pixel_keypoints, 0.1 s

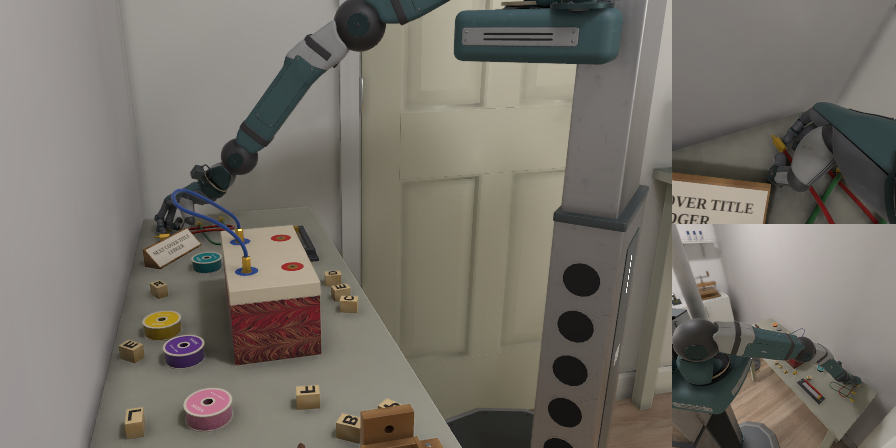R -357 32 1290, -30 95 -8, -77 -20 60, 10, tips 17 29 106, 17 65 108, 6 43 74. Base. Camera 1241, -2 -95 -32

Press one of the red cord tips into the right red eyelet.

R347441498335523501327520498t500504500i501495500m500500500 B500500500
